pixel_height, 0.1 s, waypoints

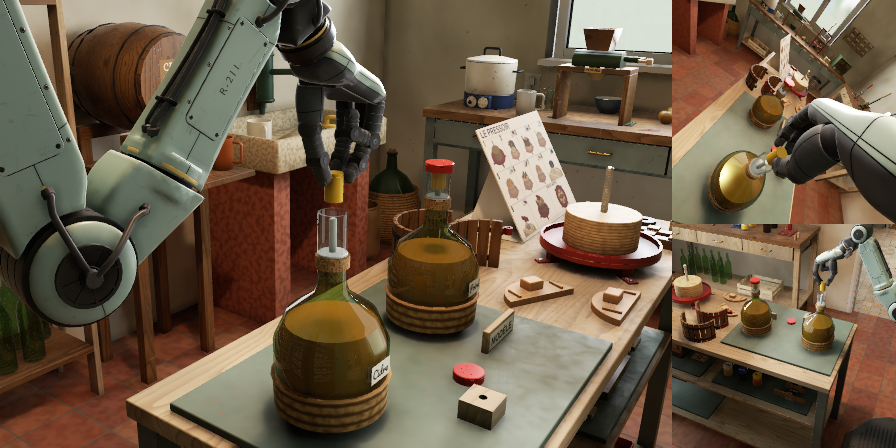R 0 199 820, 0 100 0, 65 0 76, 16, tips 20 39 148, 31 74 150, 8 74 150, -14 50 70. Base. Camera 559, 0 31 95, 100 -1 0

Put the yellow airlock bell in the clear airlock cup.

R332179347500500500485t500505499i500498500m500497499r500500501 B500500500
